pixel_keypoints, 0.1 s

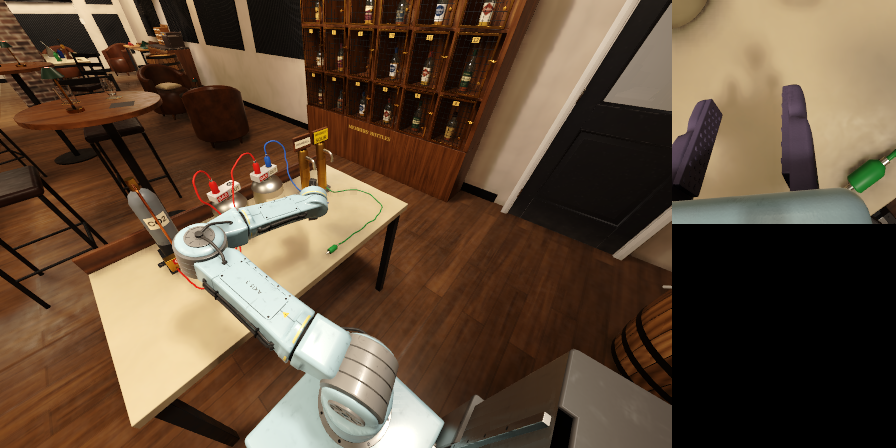R -100 -51 905, -17 8 98, 97 -15 18, 44. Base. Camera 1469, 0 -75 -67

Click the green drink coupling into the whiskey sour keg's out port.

R477477497471488503488488492 B500500500
